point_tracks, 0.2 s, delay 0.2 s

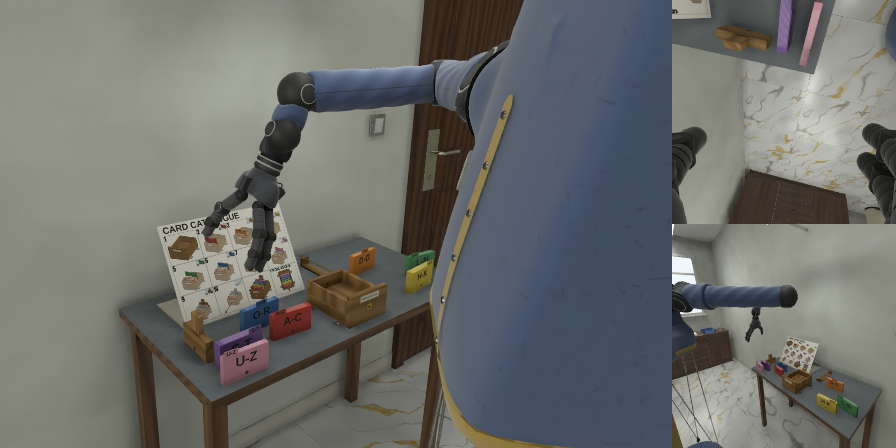R -228 45 1149, -43 90 9, 72 41 -56, 147, tips 0 -85 177, 15 84 178, -15 84 178. Base. Camera 788, 5 -94 -33
0: (253.9, 194.1, 1.138)
1: (208.7, 227.9, 1.196)
2: (255.1, 260.6, 1.102)
3: (0.000, -0.085, 0.177)
4: (0.015, 0.084, 0.178)
5: (-0.015, 0.084, 0.178)
base: (0.000, 0.000, 0.000)

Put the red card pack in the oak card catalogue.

0: (273.8, 209.2, 1.211)
1: (223.0, 236.0, 1.251)
2: (284.8, 268.5, 1.247)
3: (0.000, -0.086, 0.177)
